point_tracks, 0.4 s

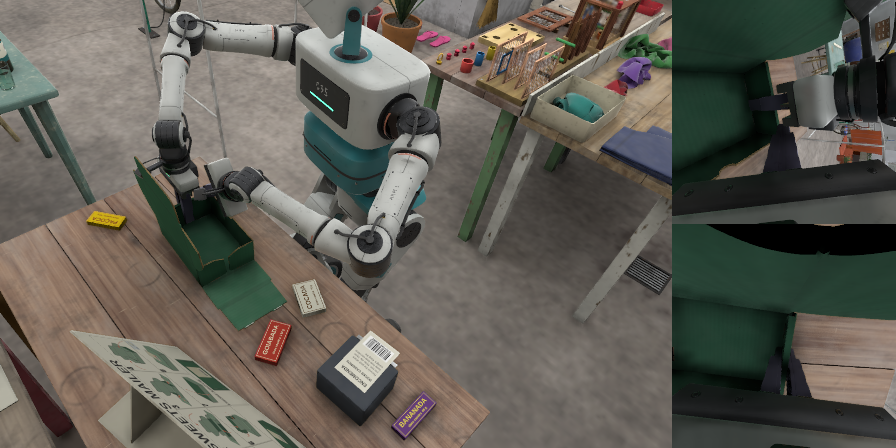R -395 -22 1245, -7 70 71, -63 -59 51, 9. L -338 -86 1208, -58 -1 81, -31 -92 -24, 0. Base. Camera 1722, 6 -70 -71
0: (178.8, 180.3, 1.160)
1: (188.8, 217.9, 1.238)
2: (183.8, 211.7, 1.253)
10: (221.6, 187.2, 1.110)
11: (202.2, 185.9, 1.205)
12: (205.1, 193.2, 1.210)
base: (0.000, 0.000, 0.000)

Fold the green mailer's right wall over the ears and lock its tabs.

0: (179.3, 186.7, 1.173)
1: (189.4, 223.5, 1.251)
2: (184.5, 217.4, 1.266)
10: (220.1, 193.4, 1.135)
11: (200.9, 191.1, 1.230)
12: (203.8, 198.3, 1.235)
